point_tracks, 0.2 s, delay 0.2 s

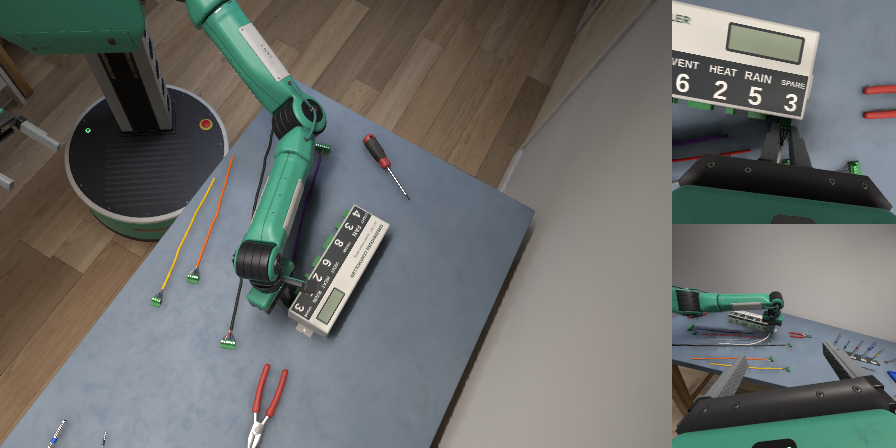R -548 -110 931, 84 53 14, -28 64 -72, 110. L -120 168 1155, 12 47 87, -49 80 -36, 14. Camera 1182, 11 -37 -92
0: (-33.4, 124.5, 0.914)
1: (53.7, 142.6, 0.978)
2: (2.6, 182.8, 0.885)
10: (268.2, 278.3, 1.050)
11: (276.9, 305.3, 1.149)
12: (285.0, 292.2, 1.161)

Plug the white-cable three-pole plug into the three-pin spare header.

0: (-33.8, 124.4, 0.914)
1: (53.3, 142.5, 0.978)
2: (2.1, 182.6, 0.885)
10: (267.9, 277.9, 1.049)
11: (274.5, 308.1, 1.145)
12: (286.5, 288.8, 1.163)
